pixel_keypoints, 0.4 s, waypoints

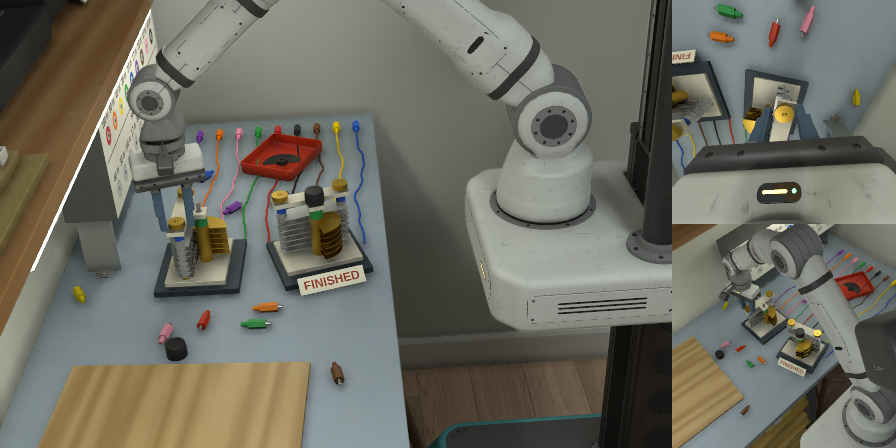R -259 -6 1558, 6 85 52, -96 20 -21, 33. Base. Camera 924, -6 -85 -52

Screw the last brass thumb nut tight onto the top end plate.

R329395500350481509332505491 B500500500
